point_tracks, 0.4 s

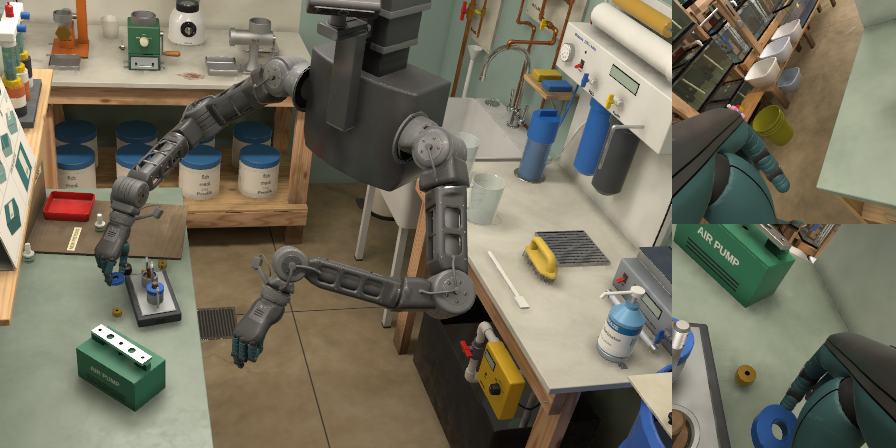R -569 134 2020, -12 83 55, -34 49 -81, 23, tips 15 21 124, 15 73 125, 6 44 63, -10 43 55. L -188 282 1656, -12 84 53, 54 -40 74, 16, tips 15 -25 124, 15 -69 126, 7 -43 74, -10 -40 66. Base. Camera 1342, 12 -83 -54
0: (112.8, 237.0, 1.954)
1: (119.4, 270.5, 2.037)
2: (110.0, 279.5, 2.003)
3: (0.015, 0.021, 0.124)
4: (0.015, 0.073, 0.125)
5: (0.006, 0.044, 0.063)
6: (-0.010, 0.043, 0.055)
10: (249.8, 312.1, 1.592)
11: (251.6, 351.7, 1.669)
12: (241.2, 360.6, 1.642)
13: (0.015, -0.025, 0.124)
14: (0.015, -0.069, 0.126)
15: (0.007, -0.043, 0.074)
16: (-0.010, -0.040, 0.066)
base: (0.000, 0.000, 0.000)

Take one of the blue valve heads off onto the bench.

0: (102.6, 253.4, 1.974)
1: (107.4, 287.7, 2.050)
2: (101.3, 293.5, 2.028)
3: (0.016, 0.034, 0.121)
4: (0.016, 0.058, 0.123)
5: (0.006, 0.045, 0.063)
6: (-0.010, 0.042, 0.056)
10: (249.9, 312.2, 1.591)
11: (251.5, 351.7, 1.669)
12: (241.2, 360.5, 1.642)
15: (0.006, -0.043, 0.074)
